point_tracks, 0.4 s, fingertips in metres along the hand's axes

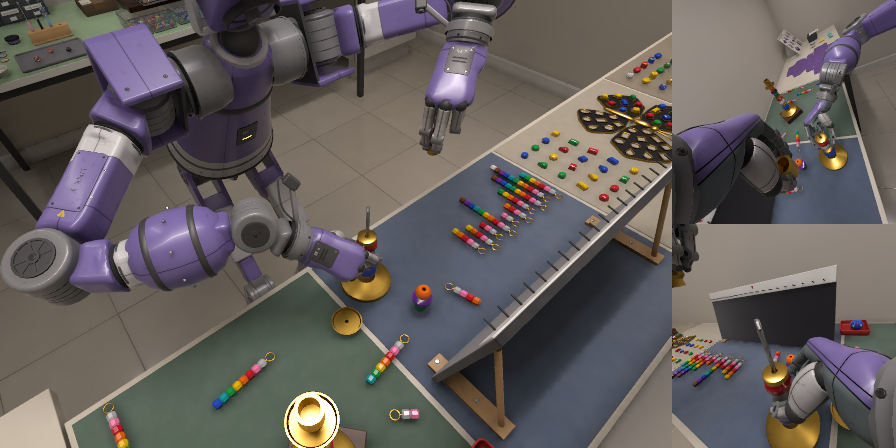R 55 51 728, 49 7 87, 75 47 -46, 17, tips 16 23 124, 16 66 125, 7 45 63, -11 42 56. L 157 -137 636, 3 68 74, 36 -70 62, 22, tips 15 -28 124, 24 -64 125, 6 -64 125, -11 -43 56. Base. Camera 666, -3 -68 -74
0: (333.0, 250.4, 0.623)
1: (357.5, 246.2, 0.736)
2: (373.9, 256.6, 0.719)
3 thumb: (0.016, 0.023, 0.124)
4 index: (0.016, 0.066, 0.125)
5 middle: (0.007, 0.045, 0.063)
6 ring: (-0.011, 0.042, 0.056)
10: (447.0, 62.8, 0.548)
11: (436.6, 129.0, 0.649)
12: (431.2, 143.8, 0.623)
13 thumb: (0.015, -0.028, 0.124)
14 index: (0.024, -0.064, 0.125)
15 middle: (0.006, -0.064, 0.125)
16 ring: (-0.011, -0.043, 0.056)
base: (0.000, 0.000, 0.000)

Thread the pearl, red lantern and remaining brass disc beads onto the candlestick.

0: (333.5, 252.8, 0.628)
1: (360.6, 250.5, 0.738)
2: (370.4, 256.6, 0.727)
3 thumb: (0.017, 0.034, 0.122)
4 index: (0.017, 0.057, 0.123)
10: (446.9, 62.6, 0.548)
11: (435.6, 131.5, 0.644)
12: (432.1, 140.9, 0.628)
13 thumb: (0.015, -0.038, 0.122)
14 index: (0.023, -0.059, 0.124)
15 middle: (0.007, -0.060, 0.123)
